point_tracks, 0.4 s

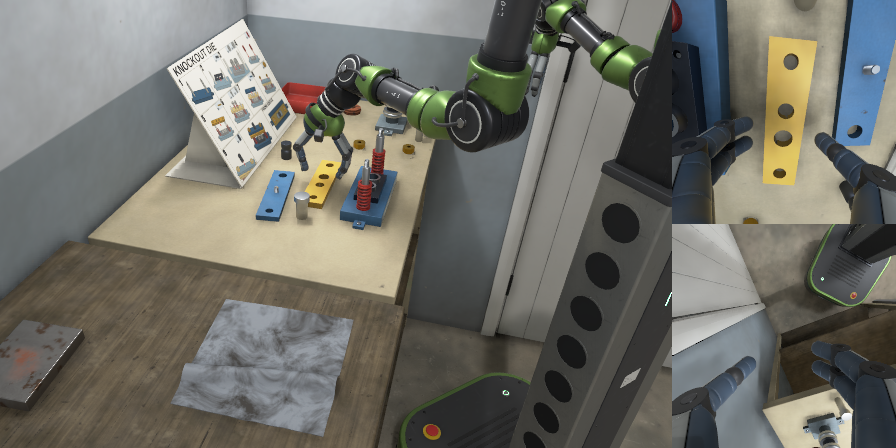R 512 -359 1468, -4 83 56, -50 47 -73, 60, tips 0 -39 145, 12 38 146, -12 38 146. L -31 -129 1304, -4 83 56, -97 -16 16, 66, tips 0 42 145, 12 -41 147, -12 -41 146. Base. Camera 671, 4 -83 -56
0: (544.9, 36.9, 1.401)
1: (537.0, 79.6, 1.497)
2: (529.5, 88.5, 1.439)
3: (0.000, -0.039, 0.145)
4: (0.012, 0.038, 0.146)
5: (-0.012, 0.038, 0.146)
10: (323.2, 117.9, 1.237)
11: (303.6, 163.9, 1.311)
12: (340.0, 169.3, 1.297)
13: (0.000, 0.042, 0.145)
14: (0.012, -0.041, 0.147)
15: (-0.012, -0.041, 0.146)
base: (0.000, 0.000, 0.000)

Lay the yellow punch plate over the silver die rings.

0: (544.9, 37.0, 1.401)
1: (537.0, 79.6, 1.497)
2: (529.5, 88.5, 1.439)
3: (0.000, -0.040, 0.145)
4: (0.012, 0.037, 0.146)
5: (-0.012, 0.037, 0.146)
10: (322.4, 130.1, 1.253)
11: (303.9, 175.0, 1.327)
12: (338.1, 180.2, 1.314)
13: (0.000, 0.041, 0.145)
14: (0.012, -0.039, 0.147)
15: (-0.012, -0.040, 0.146)
